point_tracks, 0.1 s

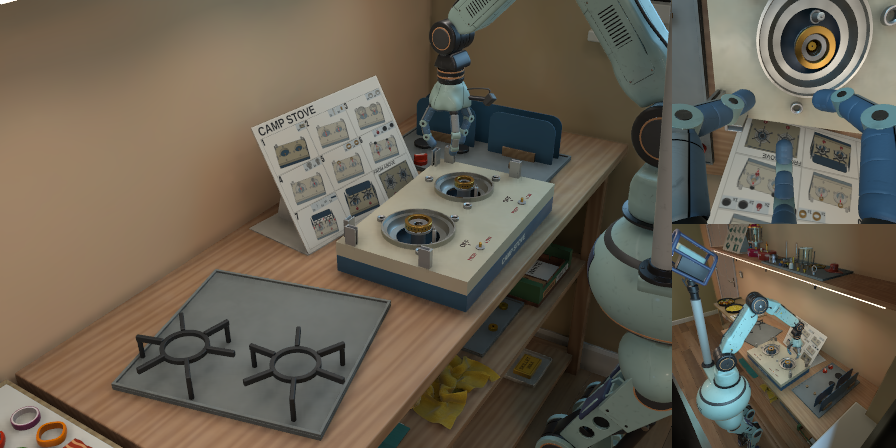R 259 -186 1778, 5 87 49, -81 32 -50, 58, tips 0 -37 147, 32 18 146, -32 19 147. Base. Camera 1714, -4 -87 -49
0: (449.2, 92.2, 1.719)
1: (460.2, 137.4, 1.798)
2: (435.3, 146.6, 1.759)
3: (0.000, -0.037, 0.147)
4: (0.032, 0.018, 0.146)
5: (-0.032, 0.019, 0.147)
base: (0.000, 0.000, 0.000)

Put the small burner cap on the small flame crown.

0: (449.6, 92.1, 1.720)
1: (460.5, 137.3, 1.798)
2: (435.6, 146.5, 1.760)
base: (0.001, -0.024, 0.000)
